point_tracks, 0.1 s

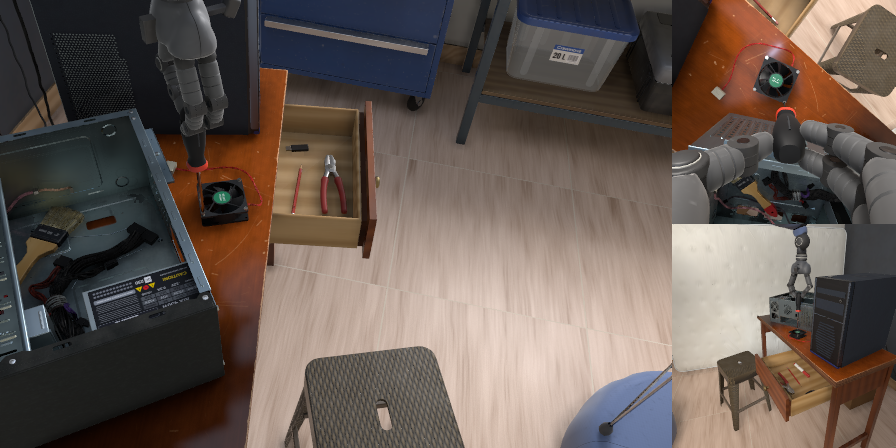R -208 -161 856, -9 68 72, 57 63 -53, 22, tips 0 -20 174, 15 24 176, -15 25 177. Camera 1470, 8 -66 -75
0: (180.4, 33.2, 0.769)
1: (182.3, 102.3, 0.867)
2: (195.4, 118.0, 0.844)
3: (0.000, -0.020, 0.174)
4: (0.015, 0.024, 0.176)
5: (-0.015, 0.025, 0.177)

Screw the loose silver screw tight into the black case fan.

0: (184.2, 43.6, 0.780)
1: (191.4, 112.0, 0.877)
2: (192.0, 123.6, 0.859)
3: (0.000, 0.008, 0.160)
4: (0.015, 0.000, 0.168)
5: (-0.015, -0.001, 0.167)
